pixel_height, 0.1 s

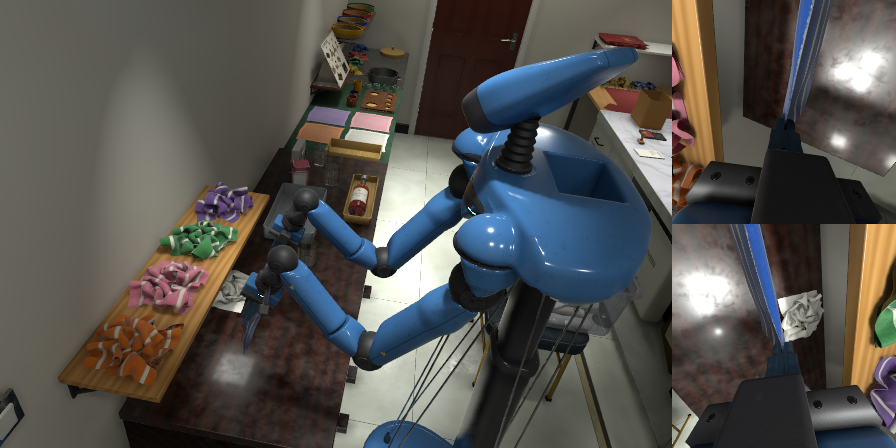R -120 989 1249, -41 91 7, -89 -42 16, 2. L -162 990 978, -41 91 8, 89 42 -17, 2. Base. Camera 1247, 4 57 82, 100 -7 0

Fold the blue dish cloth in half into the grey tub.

R273250258500500500498 L247312258500500500498 B505455494
